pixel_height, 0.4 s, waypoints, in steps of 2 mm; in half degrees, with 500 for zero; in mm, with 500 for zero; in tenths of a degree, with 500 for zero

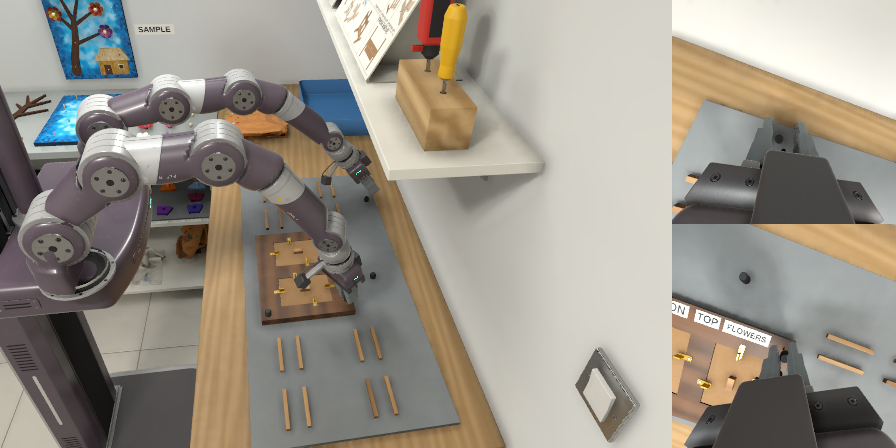R 55 841 798, 22 96 17, 65 -1 -76, 14. L 131 845 1242, 56 81 18, 32 -1 -95, 32. Base. Camera 1709, 2 62 78, 100 -3 0

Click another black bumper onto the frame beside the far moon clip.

R348294428500500500487 L367192419 B500500500
